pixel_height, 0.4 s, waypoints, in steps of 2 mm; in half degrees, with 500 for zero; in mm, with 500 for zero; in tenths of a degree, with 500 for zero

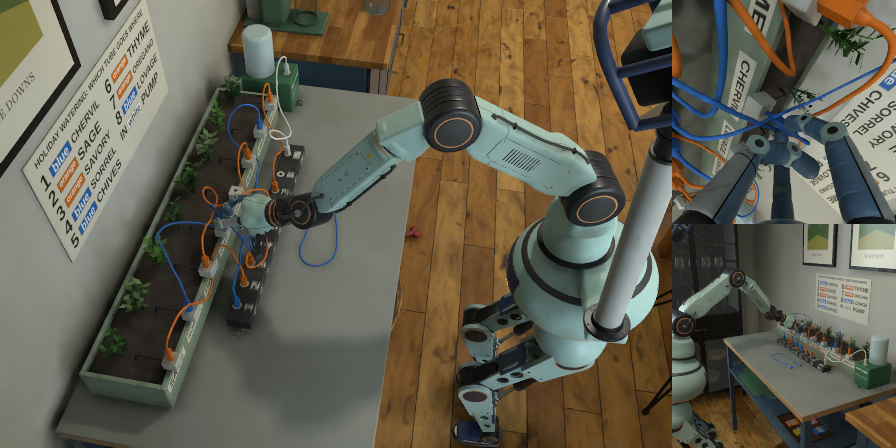R -254 1105 925, -82 48 30, -45 -88 15, 17, tips 0 27 104, 11 2 144, -11 2 144. Base. Camera 2072, 0 77 64, 100 -1 0

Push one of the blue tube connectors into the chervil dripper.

R223220479500500500486t500500499i488498494m511498494 B500500500
